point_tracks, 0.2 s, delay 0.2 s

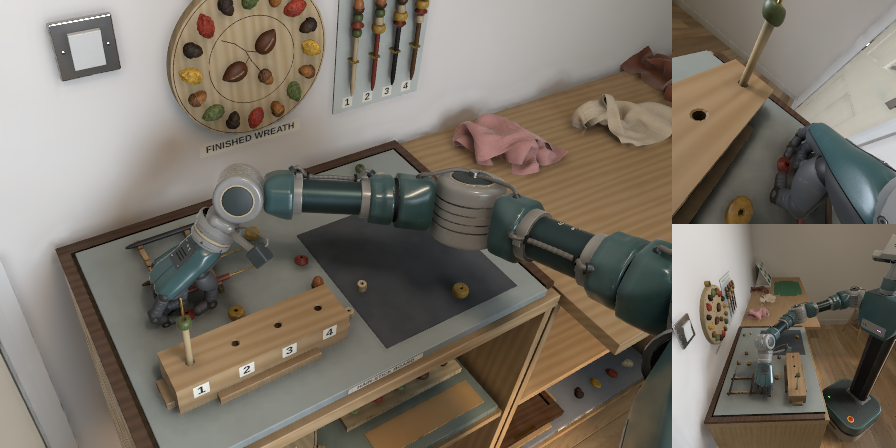R -226 143 979, -5 74 67, -85 31 -42, 9, tips 18 29 106, 18 63 108, 6 44 69, -10 40 61, -21 40 55. Base. Camera 785, 5 -74 -67
0: (176.7, 261.6, 0.900)
1: (194.6, 313.9, 0.986)
2: (176.2, 321.2, 0.973)
3: (0.018, 0.029, 0.106)
4: (0.018, 0.063, 0.108)
5: (0.006, 0.044, 0.069)
6: (-0.010, 0.040, 0.061)
7: (-0.021, 0.040, 0.055)
base: (0.000, 0.000, 0.000)

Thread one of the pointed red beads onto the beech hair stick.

0: (175.8, 257.4, 0.892)
1: (191.0, 311.6, 0.977)
2: (178.3, 316.6, 0.968)
3: (0.018, 0.031, 0.105)
4: (0.018, 0.058, 0.106)
5: (0.006, 0.044, 0.065)
6: (-0.010, 0.040, 0.059)
7: (-0.021, 0.041, 0.053)
